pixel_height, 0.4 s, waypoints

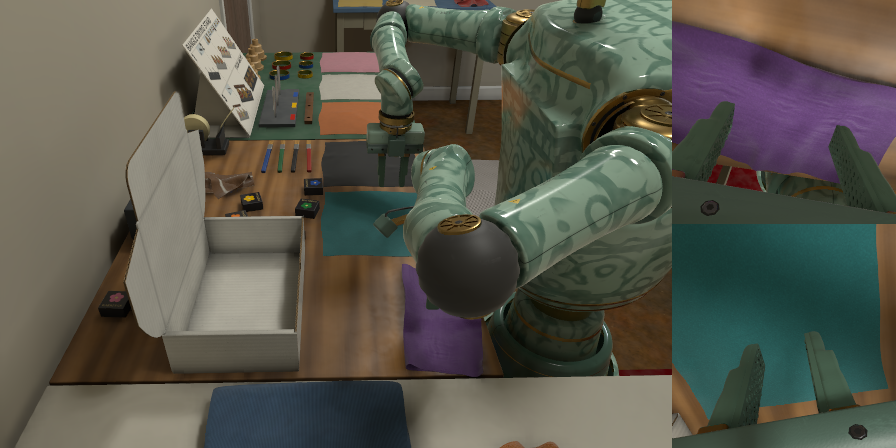R 115 548 954, -1 100 0, 100 1 0, 32. L 154 574 650, 1 100 -1, 3 1 100, 72. Base. Camera 648, 0 57 82, 100 0 0

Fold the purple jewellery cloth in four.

R380163093501500500500 L429283075500500500500 B500500500
